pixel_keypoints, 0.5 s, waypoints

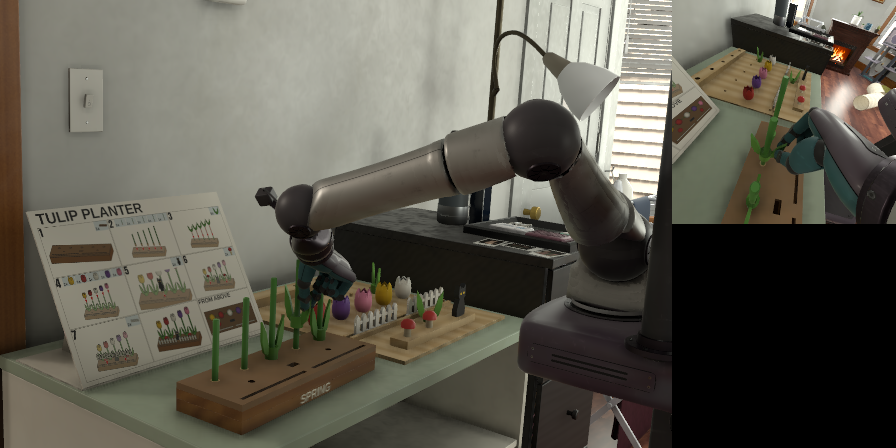R -44 131 1327, -30 84 46, 68 -15 72, 0, tips 15 39 124, 16 53 126, 6 45 63, -10 43 56, -22 42 51. Base. Camera 495, 5 -98 -17

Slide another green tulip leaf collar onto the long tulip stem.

R494559507468649505476645505t502511496i502488496m500500501r500500500l501499501 B500500500
